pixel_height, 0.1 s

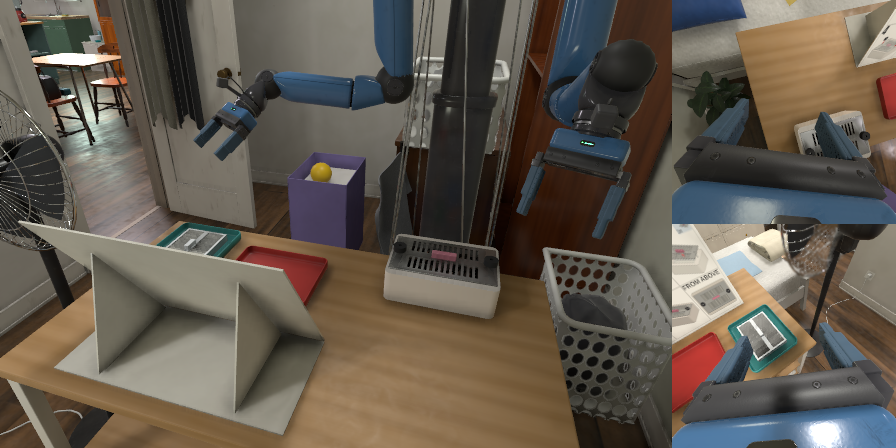R -312 343 995, -63 57 -53, -68 -7 73, 94. L 330 295 539, -32 88 -35, -75 -1 66, 94. Base. Camera 562, 0 49 87, 100 0 0

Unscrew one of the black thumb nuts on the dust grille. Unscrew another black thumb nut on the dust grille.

R205140241507496499460 L556218263496521491460
